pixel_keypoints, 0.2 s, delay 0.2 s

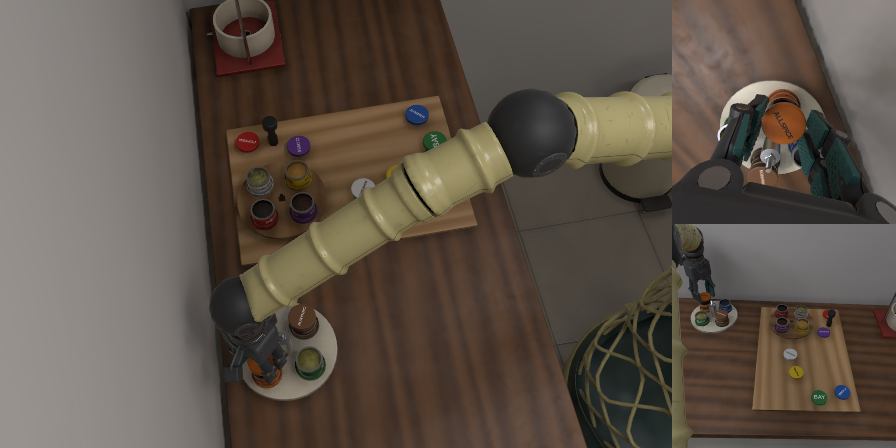R -131 235 1318, 5 49 87, -82 -48 32, 49. Base. Camera 1341, -5 -50 -87

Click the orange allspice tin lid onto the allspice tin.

R415664504438714505413689502 B500500500
